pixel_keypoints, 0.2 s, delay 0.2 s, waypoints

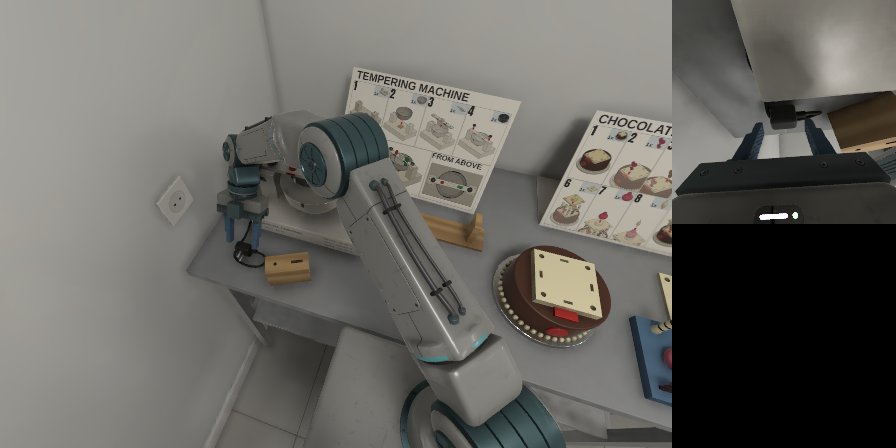R -231 40 786, -13 89 43, 95 23 -18, 58. Base. Camera 720, 0 -56 -83

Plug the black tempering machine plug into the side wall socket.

R408461511395521511421531513 B500500500
